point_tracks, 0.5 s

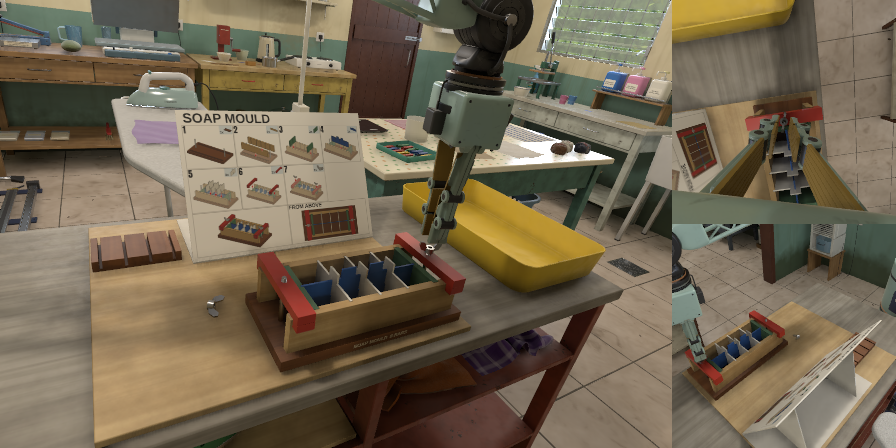R 179 6 748, -13 89 44, 19 46 -87, 20. Camera 484, 13 -89 -45
0: (451.5, 162.6, 0.695)
1: (430.2, 221.0, 0.766)
2: (439.2, 231.6, 0.731)

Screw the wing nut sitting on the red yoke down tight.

0: (448.9, 172.8, 0.703)
1: (430.2, 232.3, 0.765)
2: (434.6, 237.7, 0.747)
